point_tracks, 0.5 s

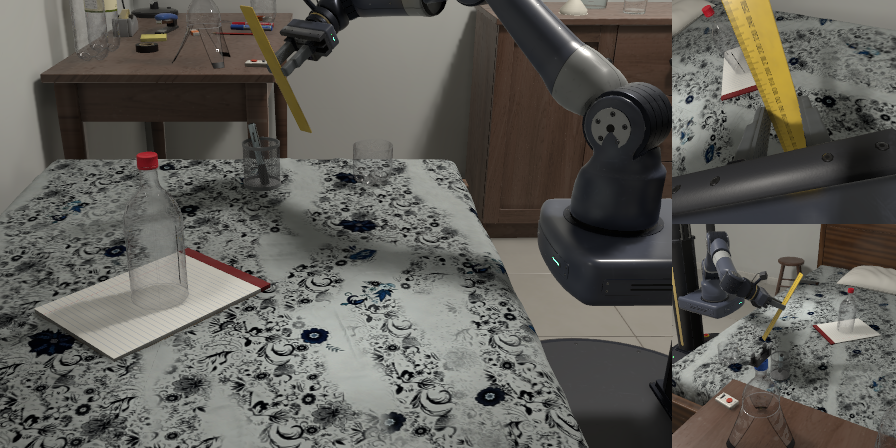R -110 -308 1537, -59 70 -40, -74 -27 62, 33. Camera 591, 0 -92 -39
0: (315.6, 29.1, 1.584)
1: (288.5, 68.1, 1.520)
2: (269.8, 64.3, 1.553)

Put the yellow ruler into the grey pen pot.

0: (306.7, 33.5, 1.631)
1: (264.0, 52.4, 1.560)
2: (253.0, 49.1, 1.593)
